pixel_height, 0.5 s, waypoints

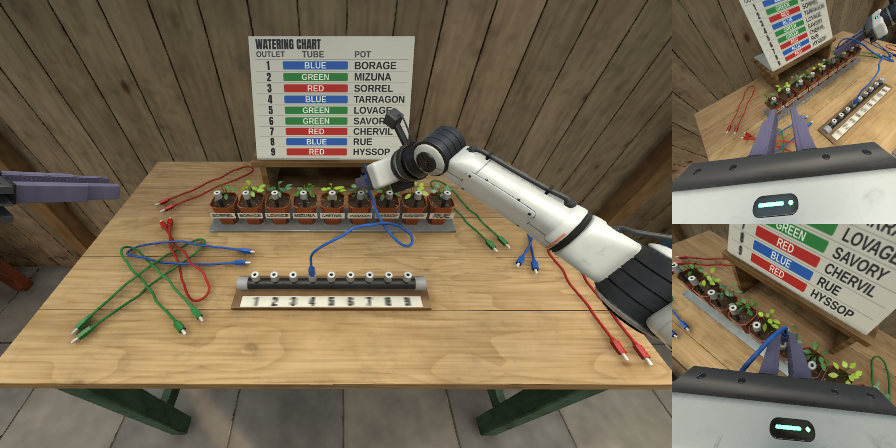R 69 411 552, -36 69 62, 87 0 50, 13. L -380 285 364, 45 56 69, 84 0 -55, 24. Base. Head 0 45. Camera 574, 0 71 70, 100 0 0

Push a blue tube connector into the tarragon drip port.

R363184151500500500488 L103186290 B500499500
